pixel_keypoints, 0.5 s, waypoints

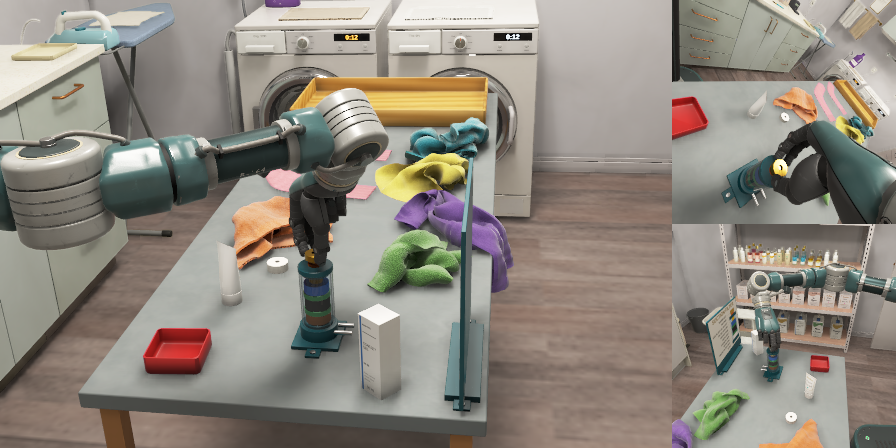R -28 35 1136, 5 91 42, -37 -37 85, 17, tips 14 30 124, 24 63 125, 6 62 126, -10 43 56, -22 42 51. Base. Camera 629, -5 -91 -41

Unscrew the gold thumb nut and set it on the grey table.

R472411500484540508471534491t503517494i499493498m500491496r500500500l501500500 B500500500
